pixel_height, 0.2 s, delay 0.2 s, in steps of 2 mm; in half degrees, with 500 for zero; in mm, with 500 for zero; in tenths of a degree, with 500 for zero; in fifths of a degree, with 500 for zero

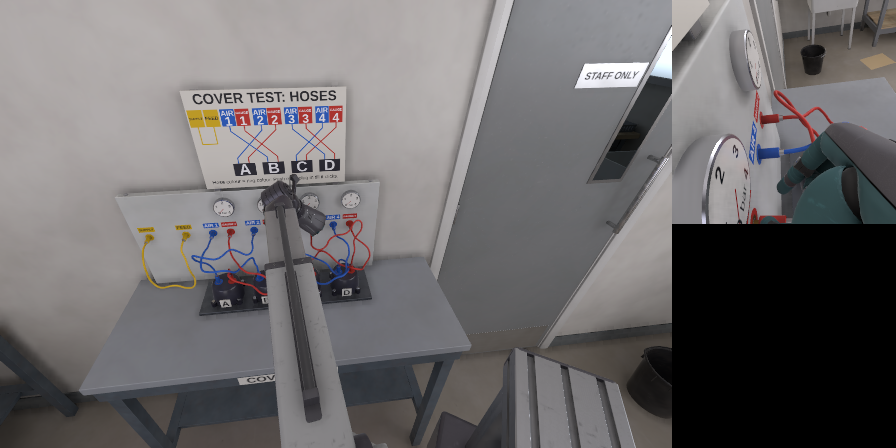R -79 587 840, -12 73 67, 93 33 -19, 9, tips 15 28 122, 15 67 123, 6 36 87, -8 32 79, -18 32 70. Base. Head -64 35. Camera 1696, 0 58 82, 100 0 0

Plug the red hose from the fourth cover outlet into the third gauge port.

R312221555500500500506t506499500i506500500m499512517r498510518l498505513 B500500500
